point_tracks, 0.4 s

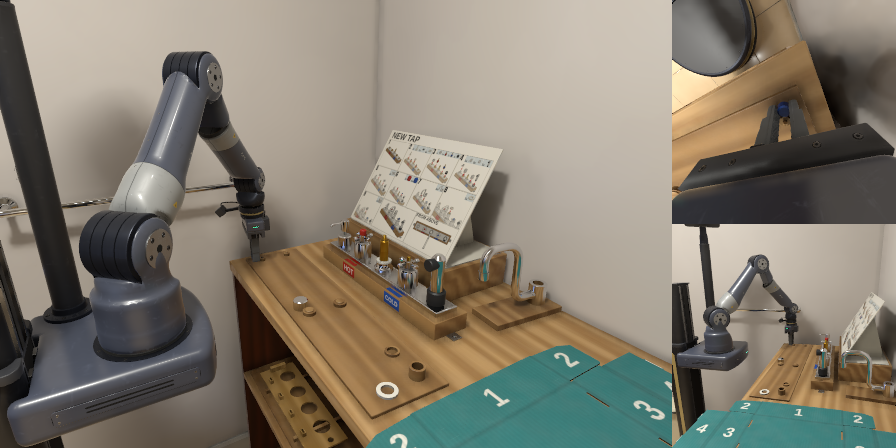R -232 91 1198, 1 94 33, -34 -31 89, 17. Base. Camera 510, -1 -94 -34
0: (251.2, 215.0, 1.158)
1: (255.5, 257.1, 1.181)
2: (253.3, 252.2, 1.214)
base: (0.000, 0.000, 0.000)

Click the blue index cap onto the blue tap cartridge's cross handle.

0: (252.4, 210.9, 1.151)
1: (256.2, 252.2, 1.182)
2: (255.0, 249.6, 1.200)
